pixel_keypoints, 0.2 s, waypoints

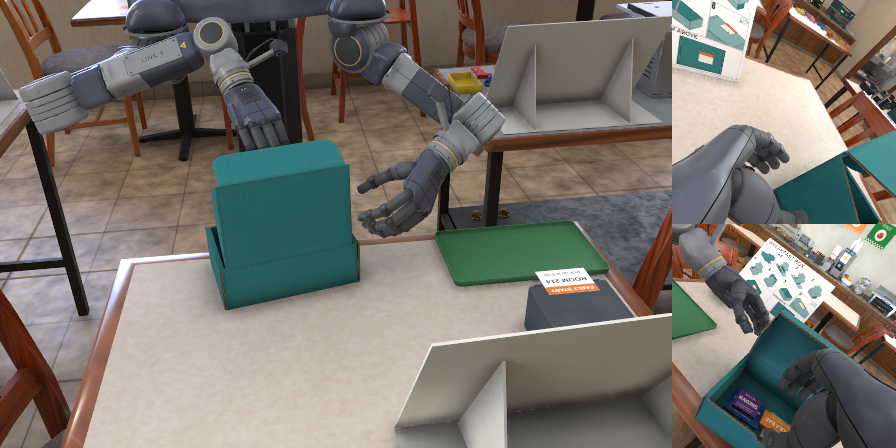R -103 -111 1191, 23 90 38, 42 26 -87, 48, tips 15 16 124, 21 78 125, 4 78 126, -12 79 122, -28 81 110. L 49 -34 1109, -89 35 30, -2 -69 73, 57, tips 15 -10 124, 21 -81 126, 4 -82 125, -12 -83 122, -28 -84 109. Base. Camera 1428, -4 -87 -50

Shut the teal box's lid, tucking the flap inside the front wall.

R414269481436367476445372476t500500500i500500500m500500500r500500500l500500500 L601462505536474515533520521t500497500i500500500m500500500r500500500l500500500 B500500500
